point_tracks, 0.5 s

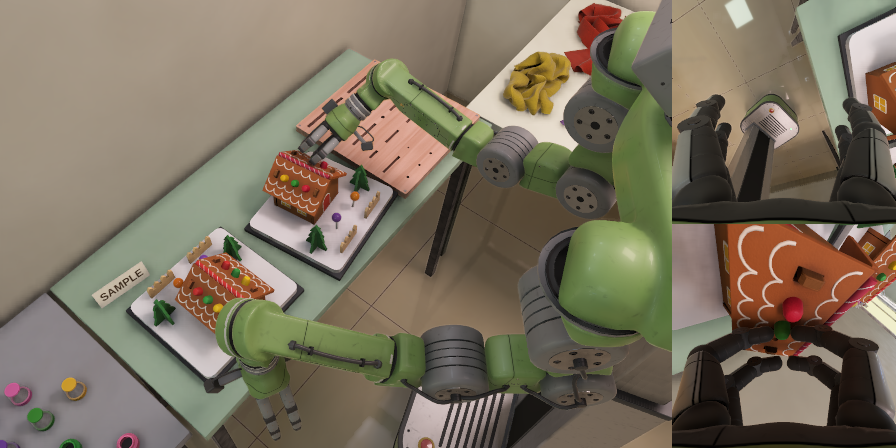R -71 -155 1298, -73 63 27, -7 33 -94, 16, tips 18 -17 131, 18 15 131, -18 11 129, -18 -10 129. L -114 282 974, 0 56 83, -43 -75 51, 126, tips 18 74 147, 18 -74 147, -18 -74 147, -18 74 147. Base. Camera 1100, 0 -56 -83
0: (342.4, 119.7, 1.266)
1: (304.7, 153.5, 1.315)
2: (302.8, 156.9, 1.281)
3: (0.018, -0.017, 0.131)
4: (0.018, 0.015, 0.131)
5: (-0.018, 0.011, 0.129)
6: (-0.018, -0.010, 0.129)
10: (260.9, 362.7, 0.875)
11: (253.3, 351.0, 1.011)
12: (284.7, 427.4, 0.937)
13: (0.018, 0.074, 0.147)
14: (0.018, -0.074, 0.147)
15: (-0.018, -0.074, 0.147)
16: (-0.018, 0.074, 0.147)
base: (0.000, 0.000, 0.000)

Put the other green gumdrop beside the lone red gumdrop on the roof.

0: (342.4, 119.8, 1.266)
1: (305.0, 153.0, 1.322)
2: (302.4, 157.6, 1.275)
3: (0.018, -0.022, 0.131)
4: (0.018, 0.023, 0.131)
5: (-0.018, 0.022, 0.130)
6: (-0.018, -0.021, 0.130)
10: (260.8, 362.7, 0.875)
11: (253.2, 351.0, 1.011)
12: (284.7, 427.4, 0.937)
